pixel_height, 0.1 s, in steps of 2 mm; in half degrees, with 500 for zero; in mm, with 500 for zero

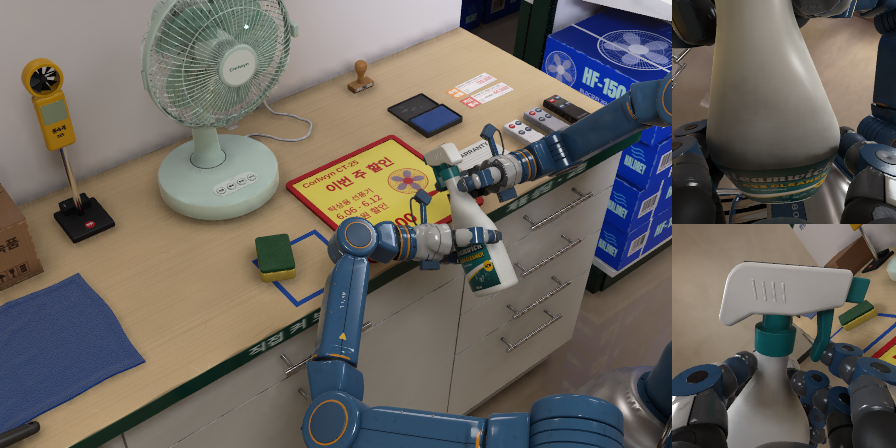R 205 901 1117, -89 -1 -46, -32 72 62, 41, tips 0 -35 116, 14 40 118, -15 17 113. L 225 951 1030, 96 20 22, 29 -77 -57, 96, tips 0 52 116, 15 -66 117, -15 -66 117. Camera 1995, -1 66 75, 100 1 0

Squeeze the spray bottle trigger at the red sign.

R458187546501500501499t500501499i500497499m500504500 L473241523500500500485t500479498i500517504m502524503
